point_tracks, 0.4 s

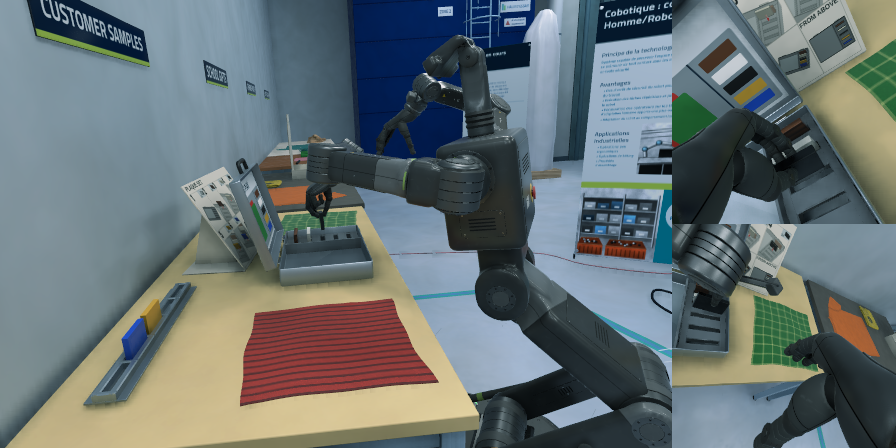R 200 -243 1411, 7 96 26, -88 -6 47, 96, tips 15 -12 123, 21 106 124, 4 106 125, -13 107 122, -28 104 102. L -52 -36 1394, 6 94 33, 100 -8 3, 7, tips 15 -34 124, 24 -57 125, 6 -56 125, -10 -43 56, -22 -42 51. Base. Camera 1245, -7 -96 -26
0: (393.4, 113.3, 1.380)
1: (411.5, 150.0, 1.384)
2: (378.6, 150.6, 1.438)
3: (0.015, -0.012, 0.123)
4: (0.021, 0.106, 0.124)
5: (0.004, 0.106, 0.125)
6: (-0.013, 0.107, 0.122)
7: (-0.028, 0.104, 0.102)
10: (316.5, 176.6, 1.354)
11: (323.4, 211.8, 1.394)
12: (315.1, 212.5, 1.393)
13: (0.015, -0.034, 0.124)
14: (0.024, -0.057, 0.125)
15: (0.006, -0.056, 0.125)
16: (-0.010, -0.043, 0.056)
17: (-0.022, -0.042, 0.051)
base: (0.000, 0.000, 0.000)

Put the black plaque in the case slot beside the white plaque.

0: (393.4, 113.3, 1.380)
1: (411.4, 150.0, 1.384)
2: (378.6, 150.6, 1.439)
10: (317.2, 186.4, 1.367)
11: (322.8, 221.5, 1.403)
12: (316.8, 221.9, 1.403)
13: (0.014, -0.048, 0.119)
14: (0.022, -0.053, 0.124)
15: (0.005, -0.048, 0.121)
